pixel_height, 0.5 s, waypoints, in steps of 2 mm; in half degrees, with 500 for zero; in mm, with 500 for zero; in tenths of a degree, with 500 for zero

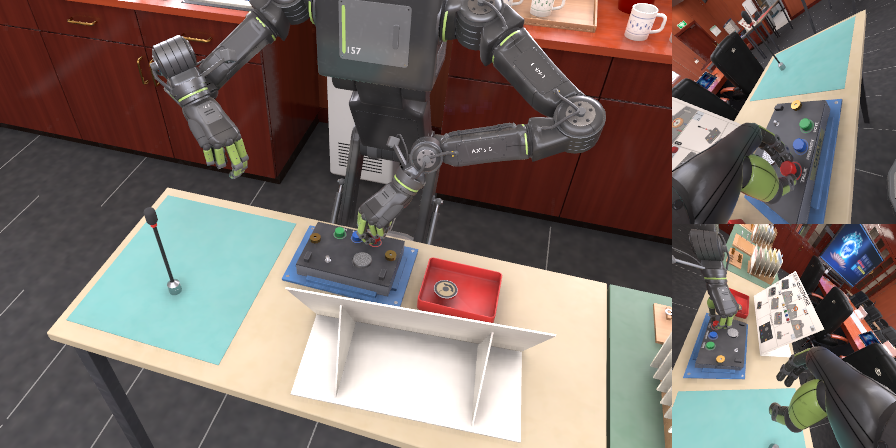R -225 705 903, 0 100 0, 66 0 -75, 31, tips 15 24 124, 24 70 125, 6 70 125, -10 40 66, -21 40 59. L 69 917 915, 0 100 0, 90 0 44, 14, tips 15 -31 124, 23 -61 125, 6 -60 125, -11 -43 56, -22 -42 51. Base. Camera 1789, -1 69 72, 100 2 0

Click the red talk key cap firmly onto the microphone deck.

R228164542500500500500t500500500i500499500m500499500l499500499 L374235432500500500486t501490497i499506498m500504498r500500500l500500500 B500500500
